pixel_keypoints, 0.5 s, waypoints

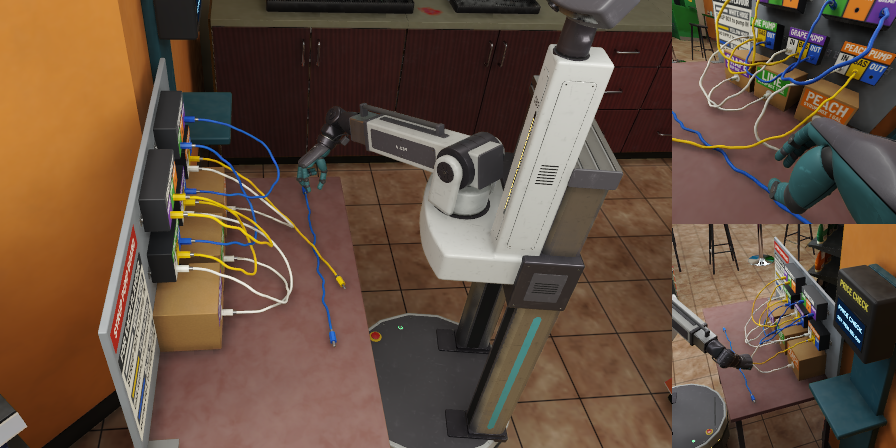R -72 -121 1958, 9 94 33, -94 19 -29, 24, tips 15 28 122, 24 67 123, 7 67 123, -9 32 78, -18 32 70. Base. Camera 2095, 6 -74 -66

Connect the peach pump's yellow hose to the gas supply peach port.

R473390499482442498472445500t500499500i500500500m500500500r500499499l500500501 B467592499
